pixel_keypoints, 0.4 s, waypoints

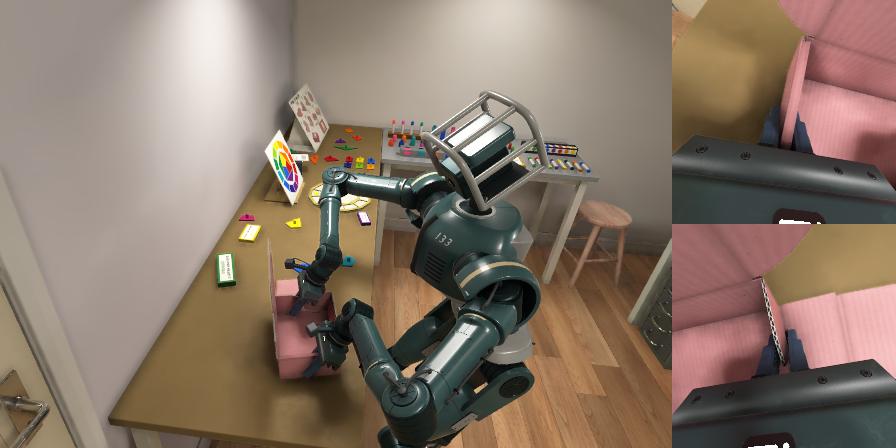R -126 253 1289, -51 77 38, -16 -52 84, 13. L -71 365 1096, -58 73 35, -16 -53 83, 13. Base. Camera 916, 5 -85 -52

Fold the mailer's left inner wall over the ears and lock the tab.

R477583501457633497457619503 L499680514469719506471731512 B500500500
